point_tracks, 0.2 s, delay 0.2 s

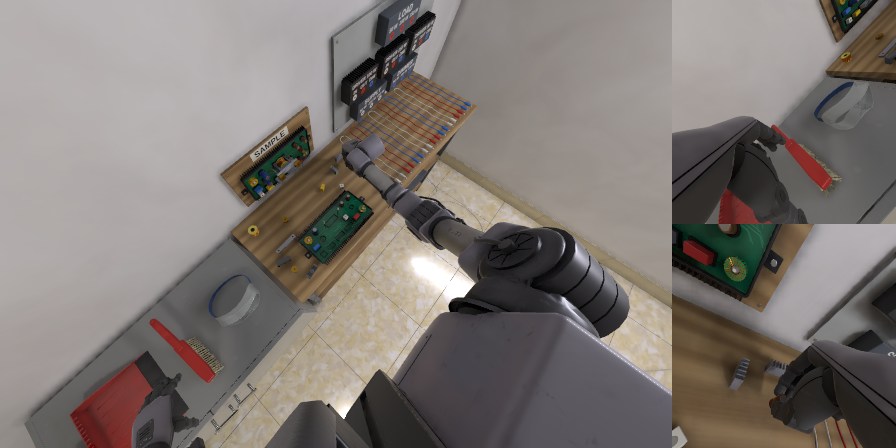R 55 -266 963, 0 35 94, -46 -83 31, 5, tips 16 35 124, 21 56 125, 5 55 125, -11 40 64, -27 38 57. L -386 448 567, -9 37 92, 63 74 -24, 96, tips 15 12 123, 26 -105 124, 5 -106 125, -16 -106 122, -40 -102 103. Base. Camera 1666, 0 -36 -93
0: (349.5, 141.9, 0.851)
1: (349.1, 163.3, 0.959)
2: (346.3, 158.9, 0.967)
3: (0.016, 0.035, 0.124)
4: (0.021, 0.056, 0.125)
5: (0.005, 0.055, 0.125)
6: (-0.011, 0.040, 0.064)
7: (-0.027, 0.038, 0.057)
10: (150.9, 421.2, 0.456)
11: (193.6, 422.0, 0.553)
12: (172.4, 379.3, 0.581)
13: (0.015, 0.012, 0.123)
14: (0.026, -0.105, 0.124)
15: (0.005, -0.106, 0.125)
16: (-0.016, -0.106, 0.122)
17: (-0.040, -0.102, 0.103)
base: (0.000, 0.000, 0.000)

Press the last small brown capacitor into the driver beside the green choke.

0: (358.7, 163.7, 0.785)
1: (355.5, 181.5, 0.898)
2: (353.5, 177.3, 0.903)
3: (0.018, 0.062, 0.113)
4: (0.020, 0.043, 0.120)
5: (0.005, 0.041, 0.117)
6: (-0.011, 0.040, 0.059)
7: (-0.027, 0.038, 0.055)
10: (151.2, 421.9, 0.456)
11: (193.8, 422.7, 0.553)
12: (172.6, 379.9, 0.581)
